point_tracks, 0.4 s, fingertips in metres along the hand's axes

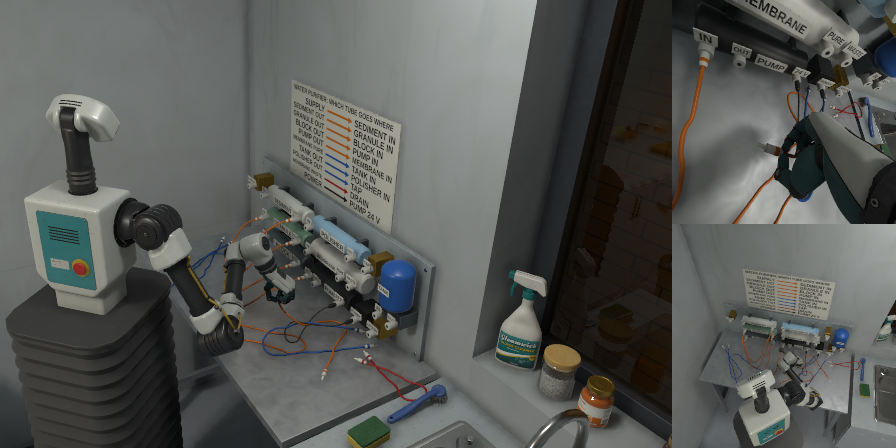R -182 252 1897, -23 88 42, 97 19 13, 0, tips 17 36 106, 19 54 108, 7 45 63, -10 44 56, -22 42 51. Base. Camera 1970, 5 -90 -44
0: (284.7, 270.7, 1.847)
1: (274.1, 302.5, 1.896)
2: (280.4, 303.6, 1.899)
3 thumb: (0.017, 0.036, 0.106)
4 index: (0.019, 0.054, 0.108)
5 middle: (0.007, 0.045, 0.063)
6 ring: (-0.010, 0.044, 0.056)
7 little: (-0.022, 0.042, 0.051)
base: (0.000, 0.000, 0.000)

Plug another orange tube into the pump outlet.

0: (277.3, 272.0, 1.849)
1: (270.0, 295.2, 1.932)
2: (275.5, 297.9, 1.929)
3 thumb: (0.019, 0.042, 0.103)
4 index: (0.020, 0.048, 0.105)
6 ring: (-0.010, 0.044, 0.055)
7 little: (-0.021, 0.041, 0.051)
